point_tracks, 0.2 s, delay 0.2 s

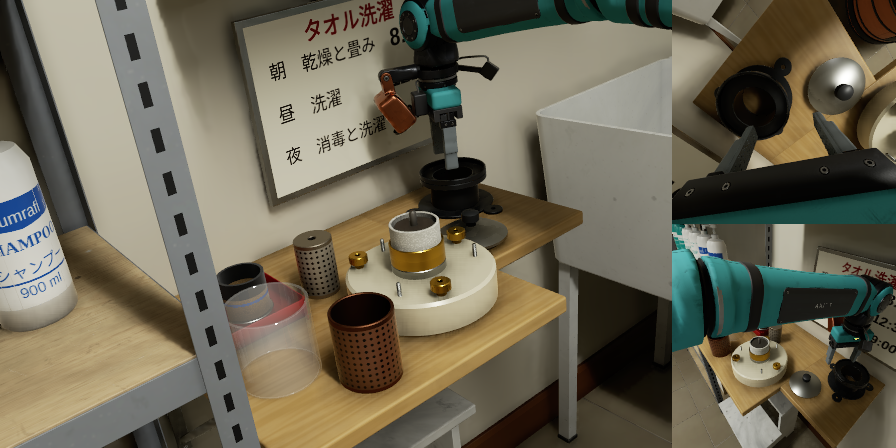R 186 -119 1206, 16 91 39, 10 38 -92, 78. Camera 518, -16 -90 -40
0: (437.2, 83.6, 1.159)
1: (437.6, 144.8, 1.251)
2: (451.2, 161.6, 1.161)

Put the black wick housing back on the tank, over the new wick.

0: (443.7, 88.2, 1.209)
1: (438.6, 147.4, 1.301)
2: (461.9, 161.9, 1.213)
